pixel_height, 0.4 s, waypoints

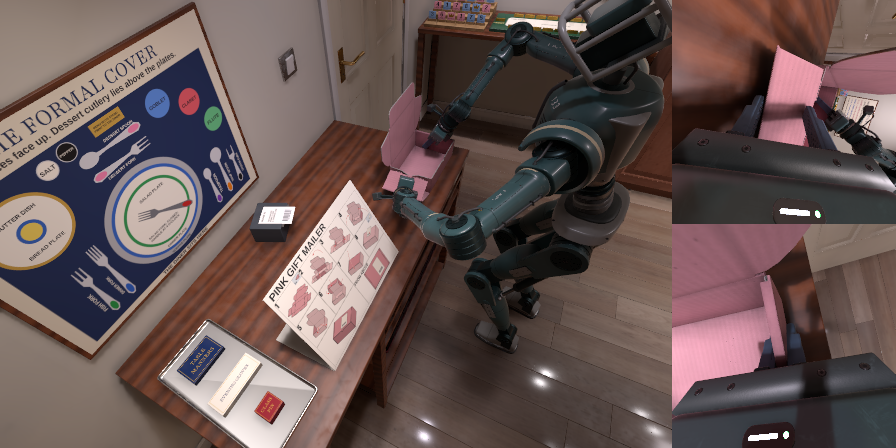R 256 953 1198, -44 85 27, 51 -1 86, 9. L 129 925 937, 9 53 84, 29 -82 49, 56. Base. Camera 978, -9 76 65, 99 11 0

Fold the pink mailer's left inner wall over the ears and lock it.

R425144023501500501491 L406176076476504510501 B500500500
